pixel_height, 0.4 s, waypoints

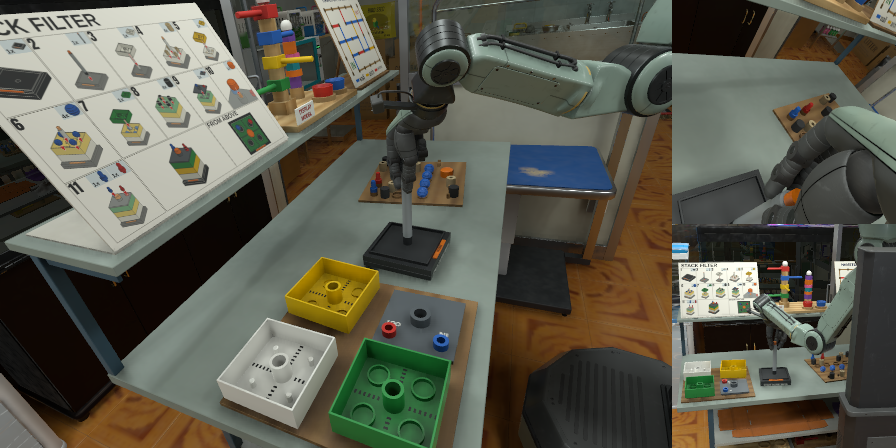R 103 312 673, -1 100 -8, -17 8 98, 9, tips 21 41 149, 31 67 150, 8 73 150, -14 52 67. Base. Camera 494, -6 50 86, 99 12 0

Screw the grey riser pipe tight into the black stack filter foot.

R407180181500463498503t500499500i499503500m500502500r500498501 B500500500
